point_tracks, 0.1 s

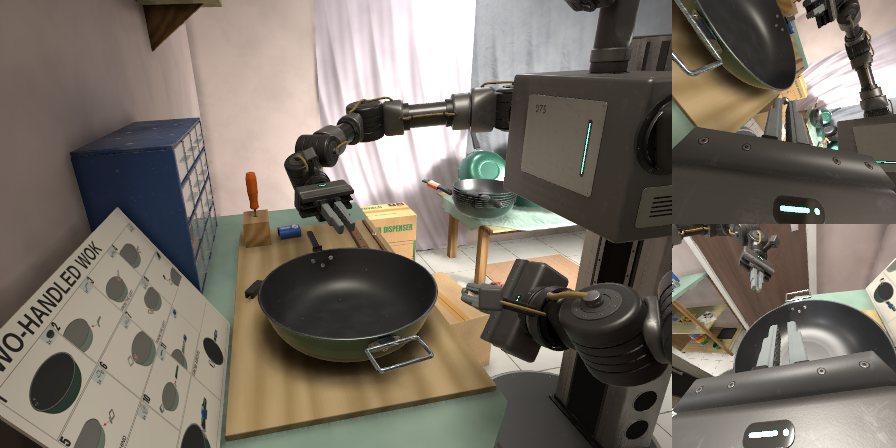R 15 2 769, 42 56 -72, -91 19 -38, 12. L 198 102 593, -32 -1 95, 47 -87 15, 7. Base. Camera 475, -5 -93 -36
0: (318.3, 191.4, 0.855)
1: (351.0, 222.3, 0.775)
2: (335.5, 225.7, 0.763)
10: (538.9, 312.3, 0.480)
11: (476.9, 285.8, 0.595)
12: (469.0, 302.6, 0.591)
base: (0.000, 0.000, 0.000)

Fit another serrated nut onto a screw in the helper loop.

0: (323.0, 205.7, 0.807)
1: (360.1, 239.7, 0.729)
2: (344.1, 243.8, 0.716)
10: (554.8, 350.0, 0.452)
11: (484.8, 310.2, 0.565)
12: (476.4, 322.3, 0.562)
